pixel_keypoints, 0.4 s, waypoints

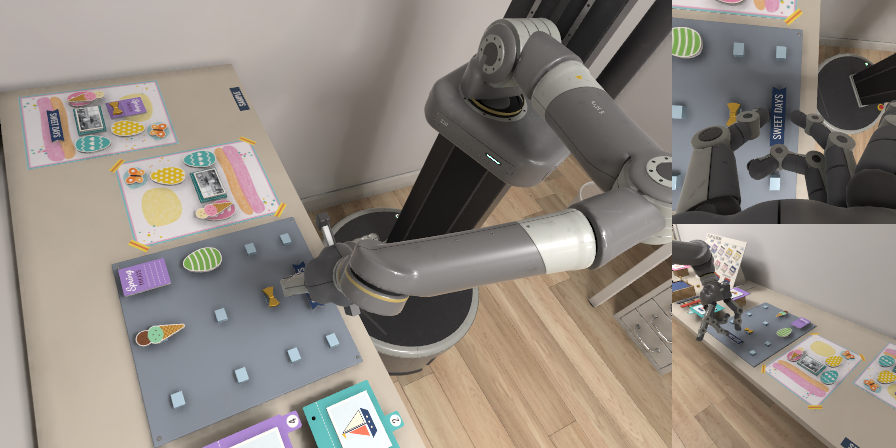R -37 92 858, -34 9 94, 90 -27 35, 28, tips 0 -33 176, 30 126 155, 0 18 178, -30 -25 119. Camera 1631, 18 -58 -80

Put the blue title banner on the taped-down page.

R498589538464593533490580534t500500500i500500500m500500500r500500500
